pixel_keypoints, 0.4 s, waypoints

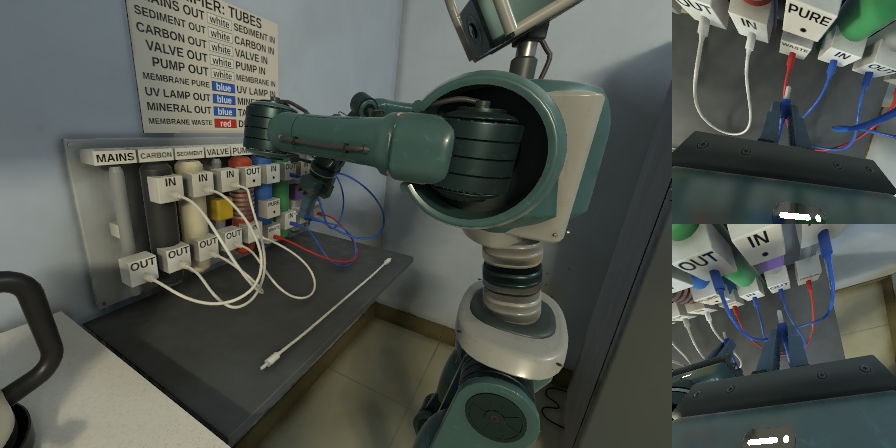R -3 -169 984, -39 78 49, 57 -22 79, 12. L -90 -32 892, -39 79 46, 49 -25 84, 12. Base. Camera 427, 4 -95 -30

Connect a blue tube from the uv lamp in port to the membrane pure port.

R498368533481418535485418525 L465426533454478527449481539 B500500500
